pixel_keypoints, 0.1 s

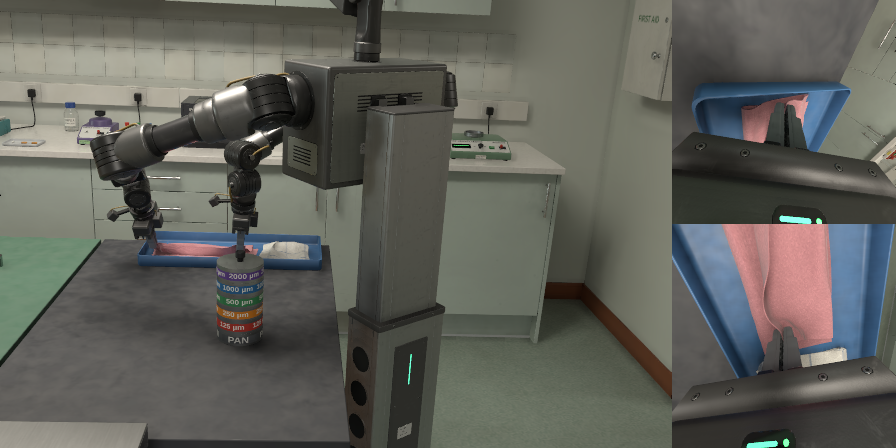R -280 66 2063, -12 87 48, -4 -48 87, 2. L -534 55 2060, 2 70 72, 3 -72 70, 3. Base. Camera 743, 5 -95 -30

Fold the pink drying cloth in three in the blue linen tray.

R405488495404544498403540494 L308495493317529497316542495 B500500500
